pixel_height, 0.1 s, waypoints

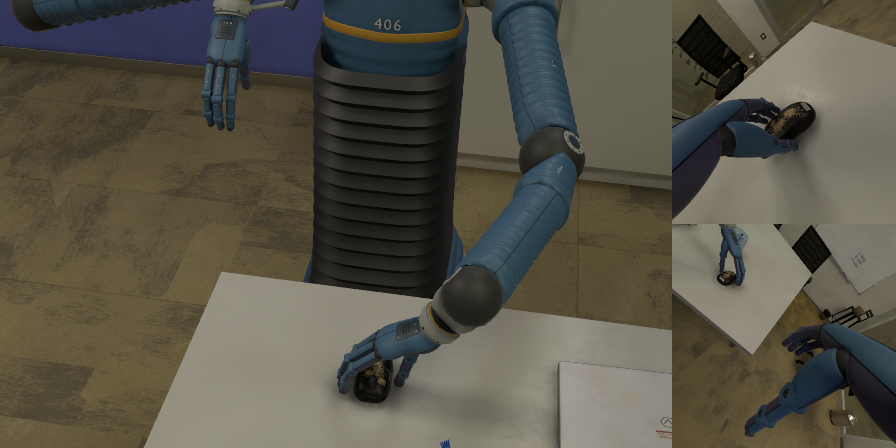R -164 941 1648, 0 100 0, -19 0 -98, 116, tips 15 -27 139, 23 111 142, 6 111 142, -11 111 137. L 121 1184 1210, 7 99 11, 99 -5 -11, 69, tips 18 -50 144, 25 -132 133, 5 -137 139, -13 -133 132. Camera 1203, 1 59 81, 100 -1 0

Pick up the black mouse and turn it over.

R235102261500500500500 L403379018500498501502t499502501i500500500m500501500
